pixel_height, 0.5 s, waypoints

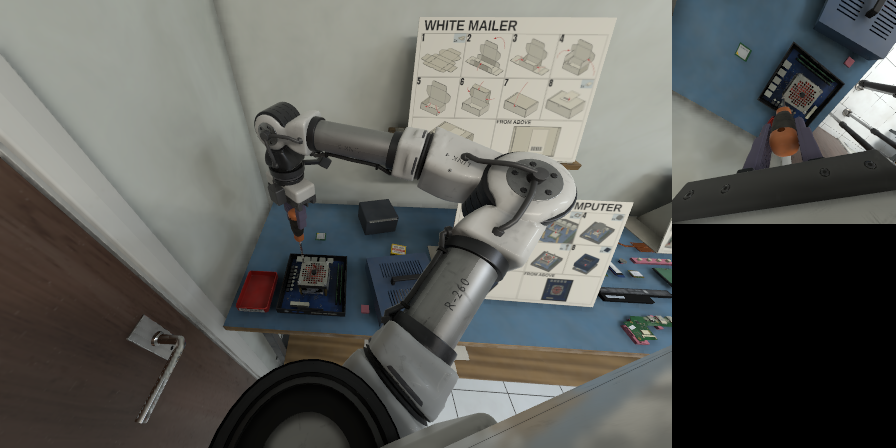R -96 378 395, 1 100 0, 70 -1 -71, 31. Base. Head -16 45. Camera 621, 0 71 71, 100 0 0

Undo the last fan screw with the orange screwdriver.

R295219241499380500490 E500500
